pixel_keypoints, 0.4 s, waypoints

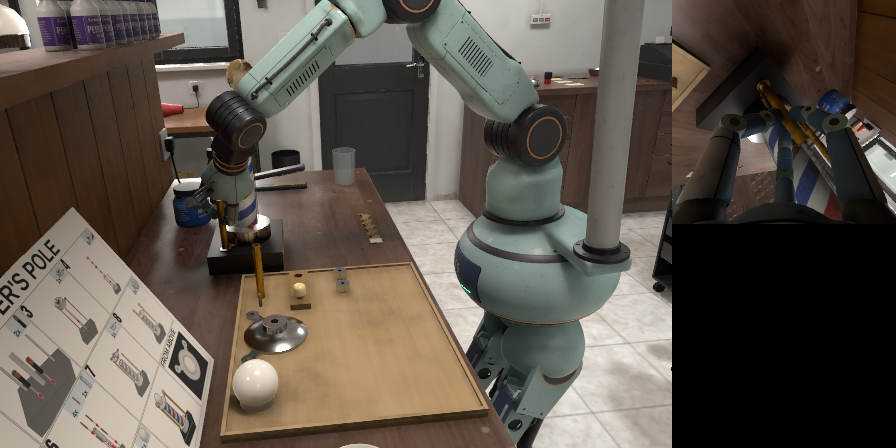R -222 -17 1025, -25 59 77, -41 -79 46, 8, tips 0 -10 145, 13 8 147, -9 7 147. Base. Camera 494, -3 -92 -39

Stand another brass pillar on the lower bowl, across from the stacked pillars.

R393426501389497499384474503t500494500i505503499m495502500 B500500500
